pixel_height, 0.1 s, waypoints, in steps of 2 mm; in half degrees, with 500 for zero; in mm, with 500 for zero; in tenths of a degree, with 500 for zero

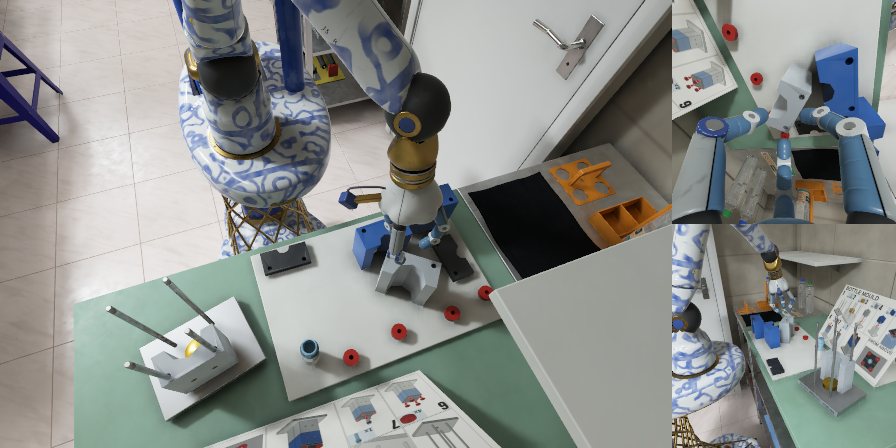R 134 528 267, 13 97 -20, 47 12 87, 41, tips 0 -29 147, 25 14 147, -25 14 147. Base. Camera 1535, 2 87 50, 100 -3 0

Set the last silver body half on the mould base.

R416243488502482501501t500500500i500500500m500500500 B500500500
